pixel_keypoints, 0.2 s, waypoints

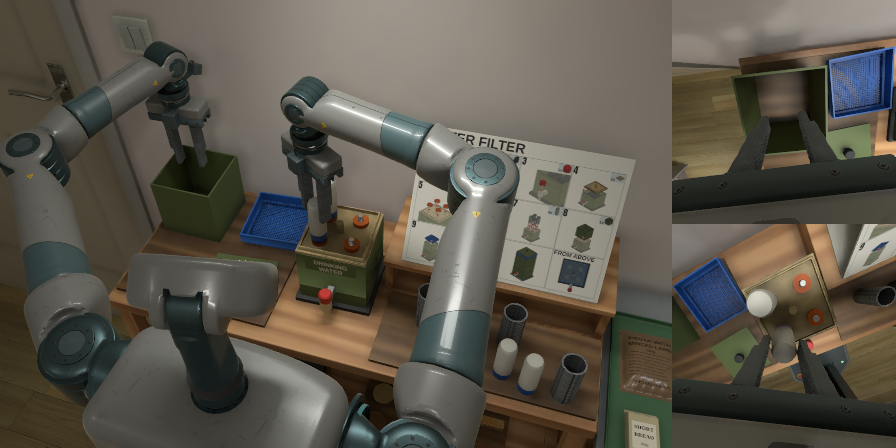R -39 -30 1305, 5 69 72, 63 54 -56, 44. L -337 -153 1519, 5 69 72, 95 18 -23, 46. Base. Camera 1175, -4 -69 -72

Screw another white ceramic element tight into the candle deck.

R475409500467473491493480509 L345339500 B500500500
